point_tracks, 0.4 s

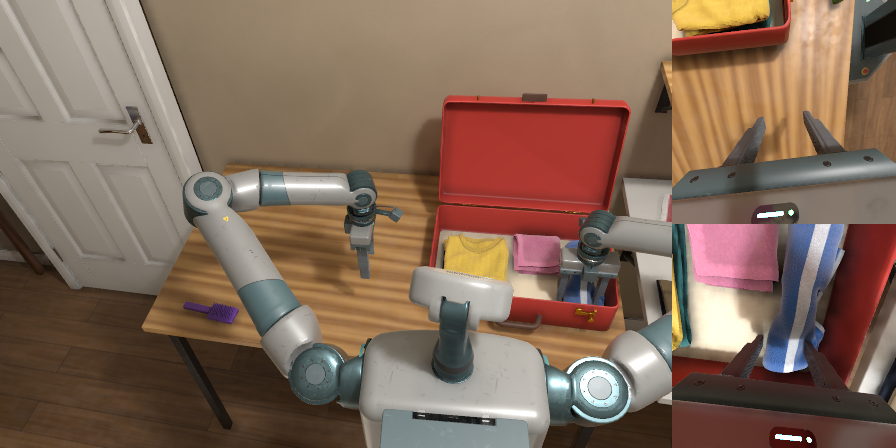R 624 190 1472, 11 69 72, 97 8 -23, 76. L 82 99 1480, 11 69 72, -17 72 -67, 70. Base. Camera 2050, -11 -69 -72
0: (585.8, 267.2, 1.385)
1: (556.8, 294.5, 1.483)
2: (596.3, 298.6, 1.460)
10: (363.1, 229.7, 1.394)
11: (364.1, 274.7, 1.450)
12: (368.7, 247.9, 1.510)
base: (0.000, 0.000, 0.000)

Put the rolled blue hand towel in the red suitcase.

0: (585.6, 268.1, 1.388)
1: (556.6, 295.2, 1.485)
2: (596.0, 299.4, 1.463)
10: (363.0, 229.7, 1.393)
11: (364.1, 274.7, 1.449)
12: (368.7, 247.9, 1.510)
